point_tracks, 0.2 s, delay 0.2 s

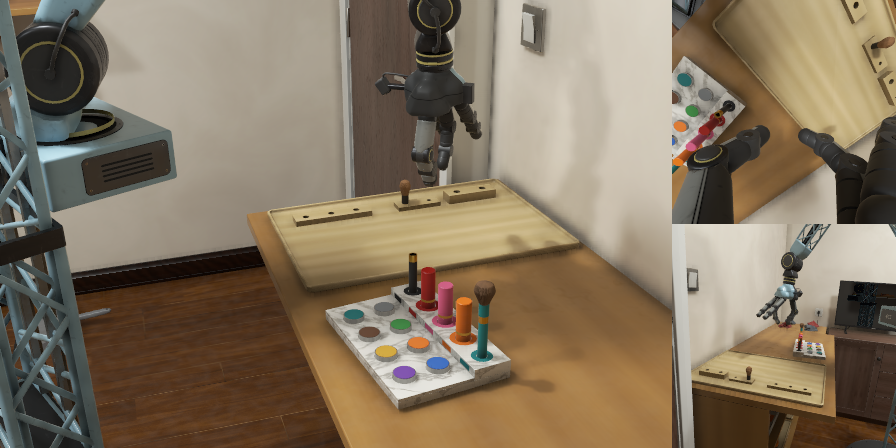R 172 -101 1391, 8 87 49, 44 -47 76, 38, tips 0 -31 176, 30 123 158, 0 30 178, -30 125 157. Camera 690, -4 -91 -41
0: (434.3, 98.2, 1.331)
1: (429.4, 171.2, 1.368)
2: (441.1, 157.2, 1.413)
3: (0.000, -0.031, 0.176)
4: (0.030, 0.123, 0.158)
5: (0.000, 0.030, 0.178)
6: (-0.030, 0.125, 0.157)

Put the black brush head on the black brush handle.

0: (420.9, 92.3, 1.432)
1: (417.4, 160.4, 1.470)
2: (429.1, 147.4, 1.513)
4: (0.030, 0.125, 0.157)
